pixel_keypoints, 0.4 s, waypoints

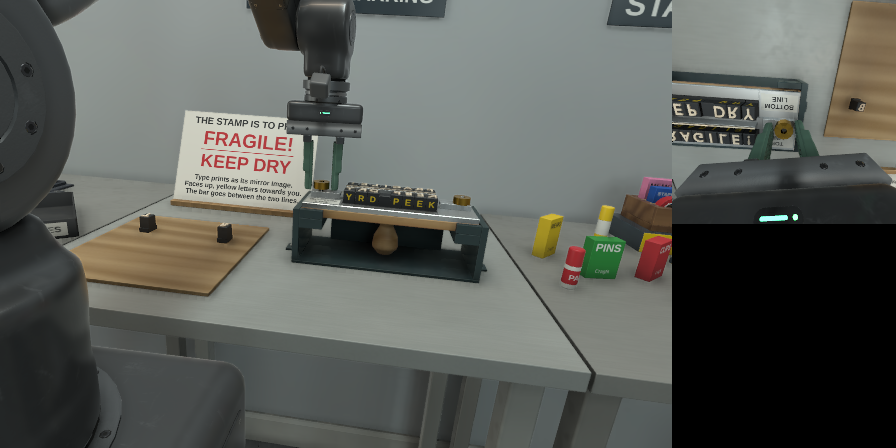R -23 -68 660, -6 95 31, -100 -5 -4, 30. Base. Camera 251, 6 -95 -31

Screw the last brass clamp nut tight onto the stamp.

R489318500499434512470435487
